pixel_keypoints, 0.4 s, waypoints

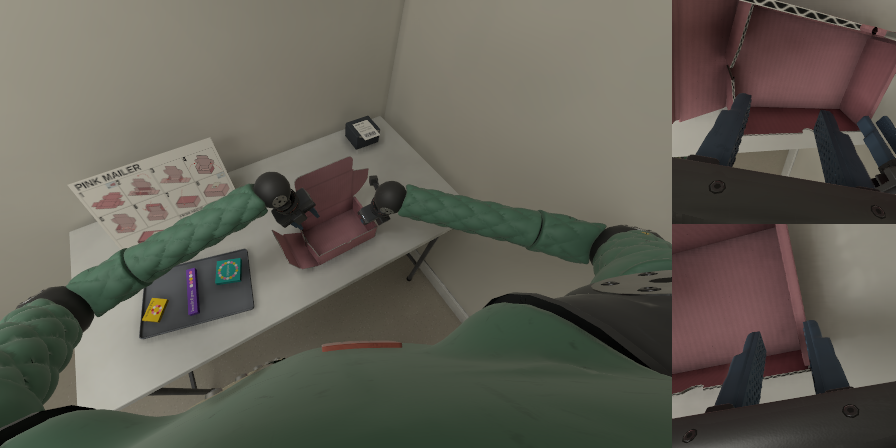R 112 -21 928, -17 24 96, 87 -42 26, 32. L -88 -13 844, 32 33 89, 81 -59 -7, 52. Base. Camera 880, 0 -53 -85

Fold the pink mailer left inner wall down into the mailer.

R525465530513495519526486519 L409510466445512463428535473 B500500500
